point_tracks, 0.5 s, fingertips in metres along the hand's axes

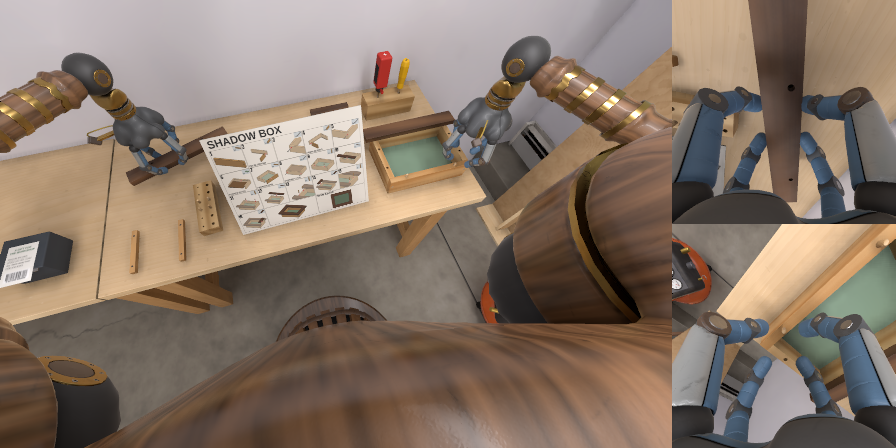R 391 -221 780, 0 42 91, -27 -87 40, 59, tips 0 -40 179, 39 0 179, 0 39 179, -39 0 179. L -538 -214 815, 2 40 91, -98 -18 10, 63, tips 0 40 178, 44 -3 178, 3 -42 178, -40 3 177. Base. Camera 743, 0 -42 -91
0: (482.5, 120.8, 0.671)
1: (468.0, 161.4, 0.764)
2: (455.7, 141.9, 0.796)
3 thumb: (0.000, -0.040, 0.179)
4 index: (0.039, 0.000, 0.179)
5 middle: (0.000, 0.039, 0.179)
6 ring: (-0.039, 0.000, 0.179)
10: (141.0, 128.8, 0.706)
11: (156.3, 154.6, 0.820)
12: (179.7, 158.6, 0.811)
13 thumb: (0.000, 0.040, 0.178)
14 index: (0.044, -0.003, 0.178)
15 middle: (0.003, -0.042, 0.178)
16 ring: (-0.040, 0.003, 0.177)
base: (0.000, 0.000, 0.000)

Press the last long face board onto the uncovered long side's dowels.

0: (482.7, 120.4, 0.670)
1: (471.3, 166.1, 0.755)
2: (453.1, 137.2, 0.803)
3 thumb: (0.000, -0.058, 0.179)
4 index: (0.059, 0.000, 0.179)
5 middle: (0.000, 0.059, 0.179)
6 ring: (-0.059, 0.000, 0.179)
10: (124.9, 112.8, 0.602)
11: (155.8, 143.5, 0.721)
12: (174.9, 145.4, 0.705)
13 thumb: (0.000, 0.029, 0.174)
14 index: (0.027, 0.008, 0.172)
15 middle: (-0.006, -0.026, 0.172)
16 ring: (-0.026, -0.007, 0.172)
